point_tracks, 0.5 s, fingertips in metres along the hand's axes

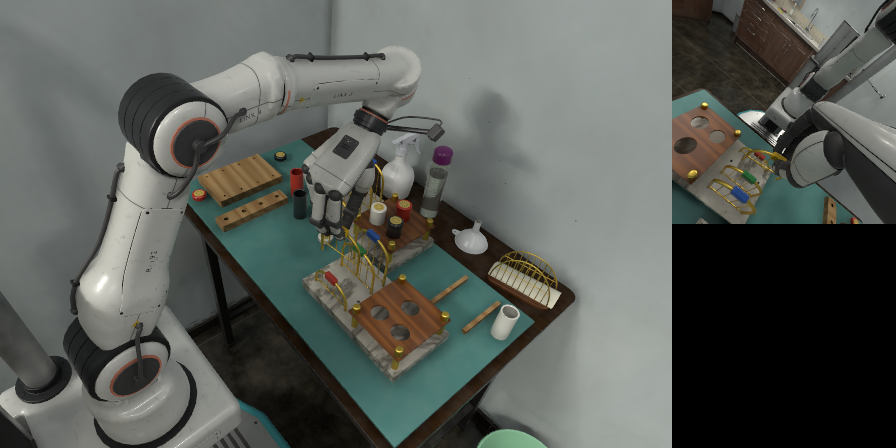R 9 4 874, -7 74 67, -68 45 -58, 7, tips 21 51 176, 33 79 178, 10 79 178, -15 61 79, -31 60 72. Base. Camera 808, 5 -73 -69
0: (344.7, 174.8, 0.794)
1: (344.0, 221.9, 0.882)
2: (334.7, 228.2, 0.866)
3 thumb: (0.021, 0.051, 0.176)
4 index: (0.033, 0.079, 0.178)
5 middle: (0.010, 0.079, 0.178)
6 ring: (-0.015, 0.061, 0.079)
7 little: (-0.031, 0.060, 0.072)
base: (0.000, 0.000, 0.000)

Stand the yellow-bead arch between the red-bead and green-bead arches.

0: (349.9, 205.2, 0.823)
1: (348.1, 248.8, 0.909)
2: (340.4, 252.9, 0.899)
3 thumb: (0.023, 0.069, 0.171)
4 index: (0.032, 0.071, 0.175)
5 middle: (0.009, 0.071, 0.174)
6 ring: (-0.015, 0.062, 0.079)
7 little: (-0.030, 0.059, 0.072)
